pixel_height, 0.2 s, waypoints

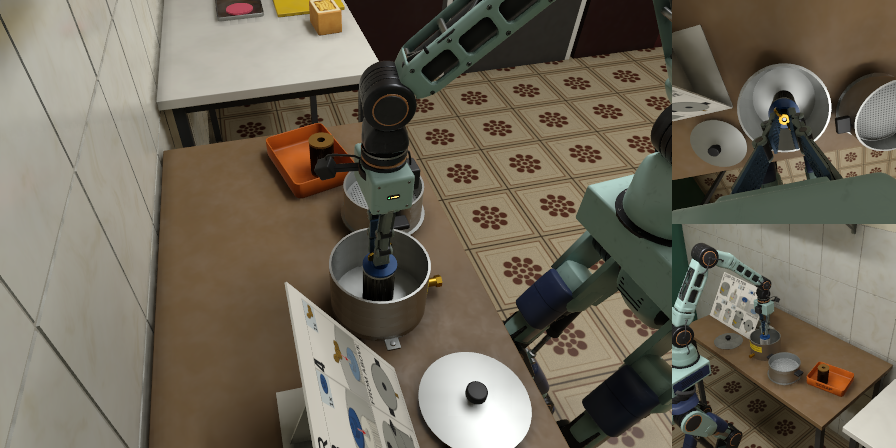R 50 621 578, -1 100 0, -24 -1 97, 16. Camera 761, -2 70 72, 100 3 0

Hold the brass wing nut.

R380248141500559499493
